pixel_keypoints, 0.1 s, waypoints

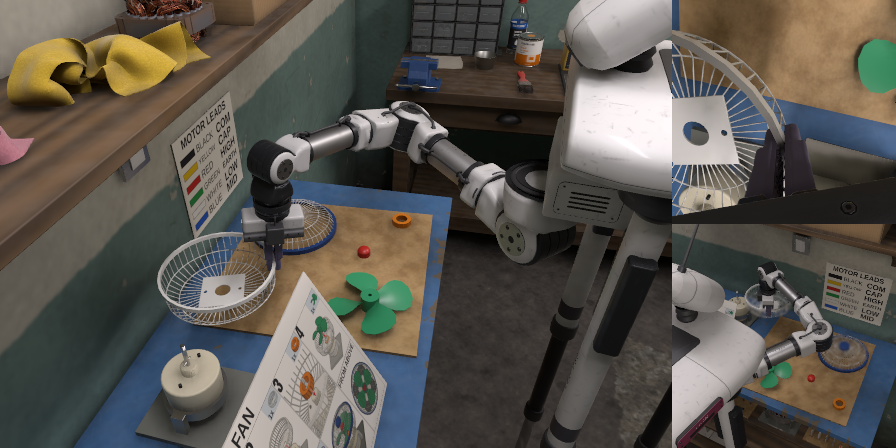R -123 76 1020, -5 82 57, 97 -9 21, 4. Base. Camera 850, -3 -80 -59

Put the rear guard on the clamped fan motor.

R417469467414551465423547468 B501501500
